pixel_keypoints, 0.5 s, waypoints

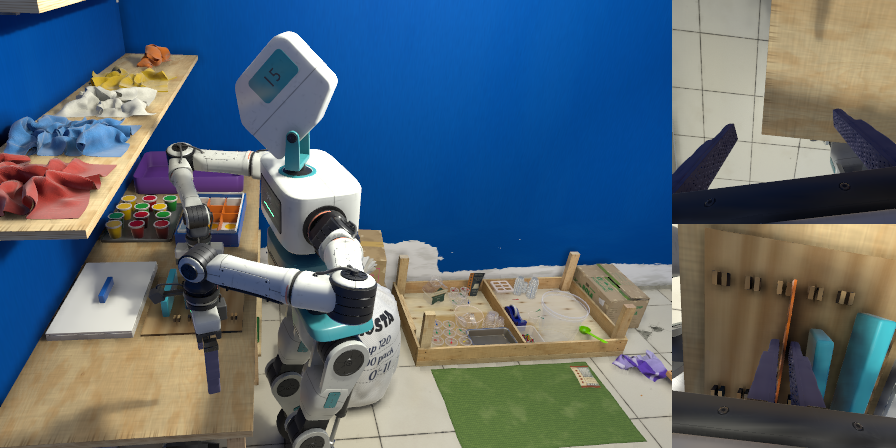R -393 207 1509, -5 88 47, -99 2 -13, 14. L -274 302 1093, -5 88 47, -37 -45 81, 128. Base. Camera 956, 5 -88 -47

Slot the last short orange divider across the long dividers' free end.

R365552501372603500364604501 L368642499367674499378744499 B500500500
